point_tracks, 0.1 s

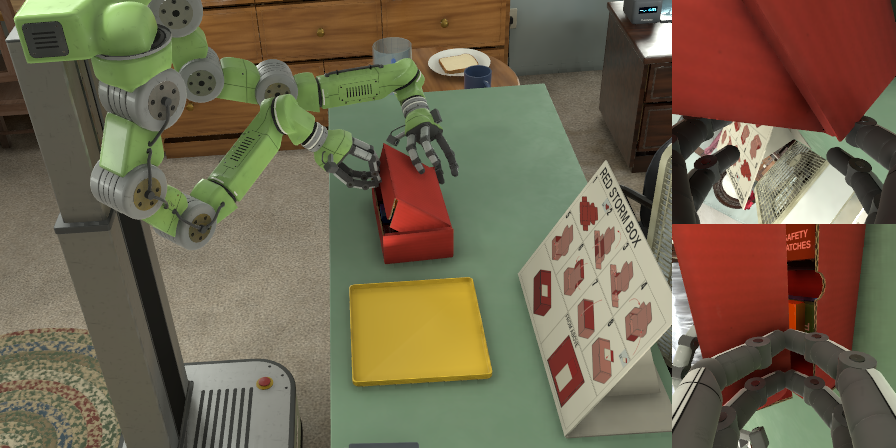R 83 -106 1929, 79 47 39, -61 65 45, 0, tips 18 -4 146, 18 6 147, -18 6 146, -18 -5 146. L 226 -121 1959, 26 87 -41, 57 20 80, 74, tips 19 45 147, 18 -45 147, -18 -45 146, -18 45 147. Base. Camera 1172, -8 -80 -59
0: (329.7, 146.6, 1.882)
1: (376.0, 171.4, 1.924)
2: (370.2, 177.6, 1.933)
3: (0.018, -0.004, 0.146)
4: (0.018, 0.006, 0.147)
5: (-0.018, 0.006, 0.146)
6: (-0.018, -0.005, 0.146)
10: (420.2, 123.8, 2.008)
11: (446.4, 173.7, 1.996)
12: (426.3, 163.1, 1.922)
13: (0.019, 0.045, 0.147)
14: (0.018, -0.045, 0.147)
15: (-0.018, -0.045, 0.146)
16: (-0.018, 0.045, 0.147)
base: (0.000, 0.000, 0.000)

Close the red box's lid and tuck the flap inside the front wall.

0: (329.3, 149.9, 1.886)
1: (377.0, 172.4, 1.926)
2: (371.5, 178.8, 1.935)
3: (0.018, 0.011, 0.138)
4: (0.018, -0.020, 0.133)
5: (-0.018, -0.019, 0.133)
6: (-0.018, 0.018, 0.133)
10: (418.6, 125.1, 2.009)
11: (445.6, 174.7, 1.998)
12: (424.0, 165.4, 1.925)
